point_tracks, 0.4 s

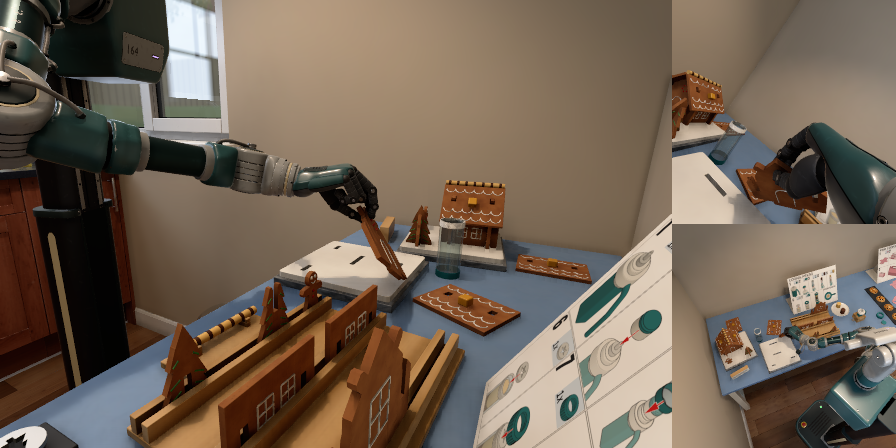R 54 -19 673, 65 73 22, 76 -61 -24, 3, tips 15 36 124, 23 54 126, 7 54 125, -10 43 56, -22 41 51. Base. Camera 308, 2 -97 -25
0: (321.1, 161.8, 0.647)
1: (359.9, 216.1, 0.676)
2: (369.6, 208.4, 0.671)
3: (0.015, 0.036, 0.124)
4: (0.023, 0.054, 0.126)
5: (0.007, 0.054, 0.125)
6: (-0.010, 0.043, 0.056)
7: (-0.022, 0.041, 0.051)
base: (0.000, 0.000, 0.000)

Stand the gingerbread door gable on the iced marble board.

0: (331.5, 138.2, 0.653)
1: (357.3, 193.2, 0.714)
2: (366.6, 189.9, 0.705)
3: (0.017, 0.054, 0.118)
4: (0.021, 0.043, 0.121)
5: (0.006, 0.047, 0.121)
6: (-0.010, 0.042, 0.056)
7: (-0.021, 0.041, 0.051)
